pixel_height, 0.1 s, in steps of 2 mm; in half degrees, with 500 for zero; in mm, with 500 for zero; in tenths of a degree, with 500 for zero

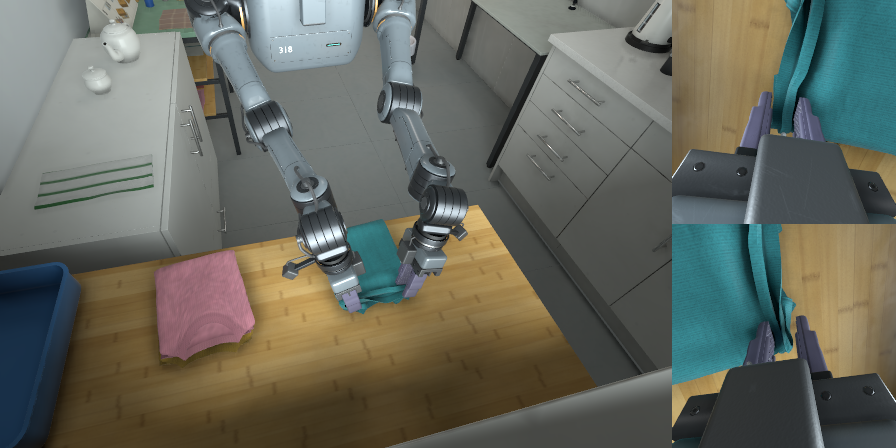R 51 679 357, 28 95 -12, 27 -20 -94, 26. L 171 680 392, -18 95 -25, -27 20 94, 26. Base. Camera 1600, 2 77 63, 100 -3 0

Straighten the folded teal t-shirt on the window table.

R352302461496500498500 L408288461496500498500
